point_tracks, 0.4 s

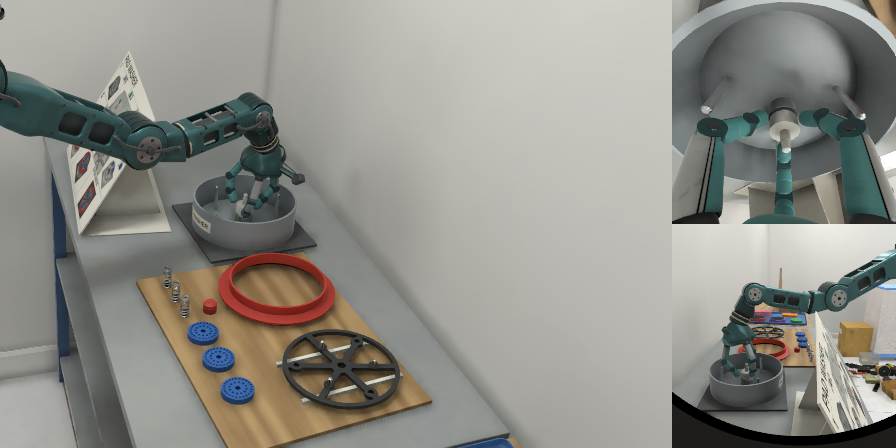R -199 -45 1835, -37 80 48, -77 3 -64, 43, tips 0 -30 152, 25 15 152, -26 15 153. Base. Camera 945, 13 -86 -49
0: (262.6, 157.5, 1.778)
1: (256.8, 202.5, 1.856)
2: (233.0, 203.0, 1.815)
3: (0.000, -0.030, 0.152)
4: (0.025, 0.015, 0.152)
5: (-0.026, 0.015, 0.153)
base: (0.000, 0.000, 0.000)

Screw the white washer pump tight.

0: (261.8, 158.0, 1.777)
1: (256.2, 203.0, 1.855)
2: (232.2, 203.5, 1.815)
4: (0.026, 0.015, 0.152)
